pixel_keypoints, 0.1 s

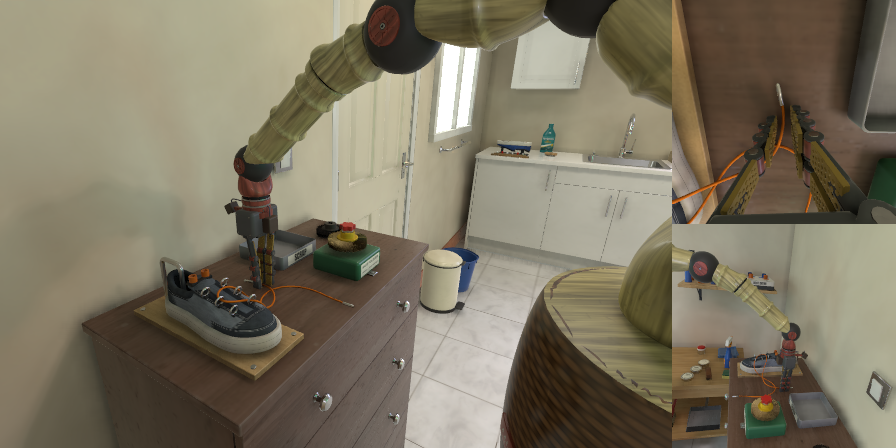R -180 131 882, -1 94 33, 48 -29 83, 18. Base. Camera 440, 1 -94 -33

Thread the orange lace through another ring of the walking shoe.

R423515503422588506430580498 B500500500
